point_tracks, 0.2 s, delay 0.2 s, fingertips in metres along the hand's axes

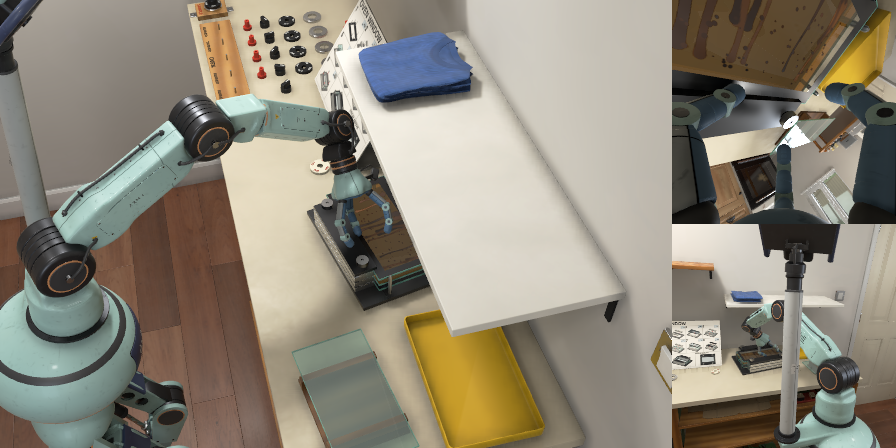R 65 21 1864, 29 94 18, 29 9 -95, 89, tips 0 -51 147, 46 27 147, -46 26 147. Base. Camera 1491, -3 -68 -73
0: (348.5, 182.3, 1.842)
1: (356.1, 229.7, 1.915)
2: (371.4, 234.5, 1.812)
3 thumb: (0.000, -0.051, 0.147)
4 index: (0.046, 0.027, 0.147)
5 middle: (-0.046, 0.026, 0.147)
base: (0.000, 0.000, 0.000)

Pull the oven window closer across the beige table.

0: (336.3, 184.5, 1.841)
1: (343.7, 232.0, 1.915)
2: (359.0, 236.8, 1.809)
3 thumb: (0.000, -0.055, 0.147)
4 index: (0.046, 0.026, 0.147)
